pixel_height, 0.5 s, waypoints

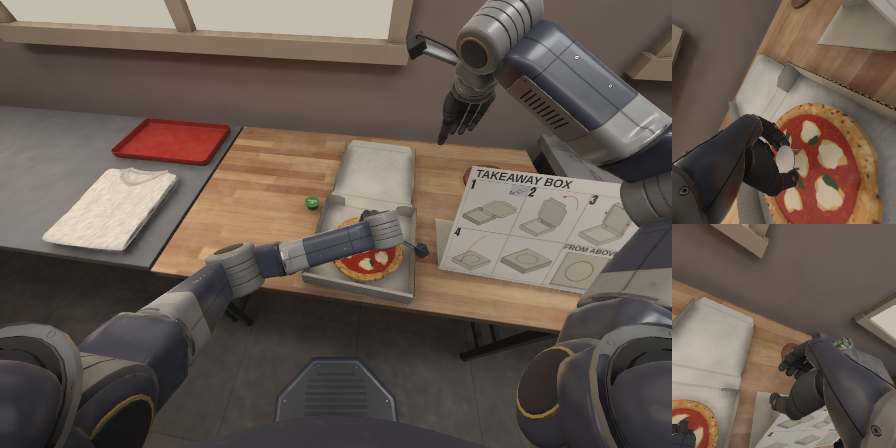R 240 303 466, 0 100 0, 51 0 86, 36, tips 15 22 124, 21 72 126, 4 72 125, -13 73 121, -28 75 109. L 99 597 376, -25 97 6, -38 -5 -92, 37, tips 15 -21 124, 21 -71 125, 4 -74 125, -13 -67 122, -27 -68 109. Base. Head 0 54. Camera 647, 0 81 59, 100 0 0

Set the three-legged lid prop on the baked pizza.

R445132344500500500501t500500500i500500500m500500500r500500500l500500500 L368240040502501507485t500495499i500501500m500503499r500500500l500500500
